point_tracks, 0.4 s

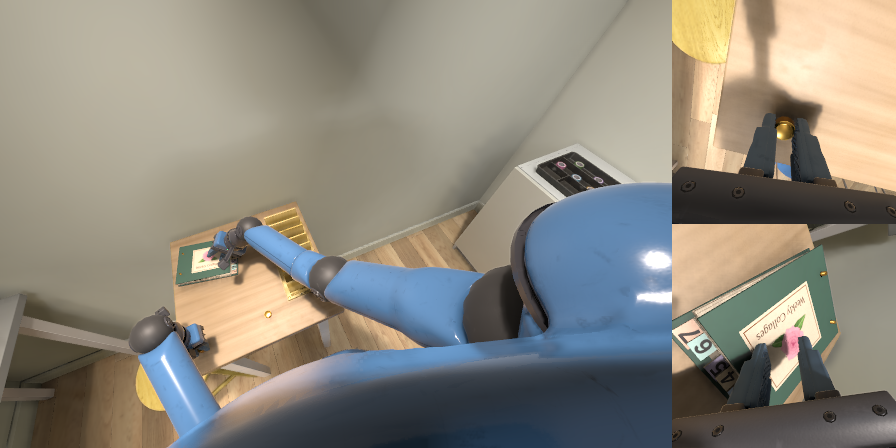R -409 105 858, -71 40 58, -70 -39 -59, 31. L -388 355 716, 0 55 83, 86 -43 28, 20. Base. Camera 1620, 0 -56 -83
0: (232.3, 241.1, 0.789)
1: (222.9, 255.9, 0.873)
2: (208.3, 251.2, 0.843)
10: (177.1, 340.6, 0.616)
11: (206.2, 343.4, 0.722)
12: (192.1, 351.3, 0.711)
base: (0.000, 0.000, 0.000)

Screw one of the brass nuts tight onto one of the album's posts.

0: (233.2, 242.4, 0.795)
1: (224.2, 257.1, 0.881)
2: (209.4, 252.4, 0.850)
10: (167.2, 326.5, 0.603)
11: (194.0, 332.8, 0.707)
12: (186.7, 336.6, 0.701)
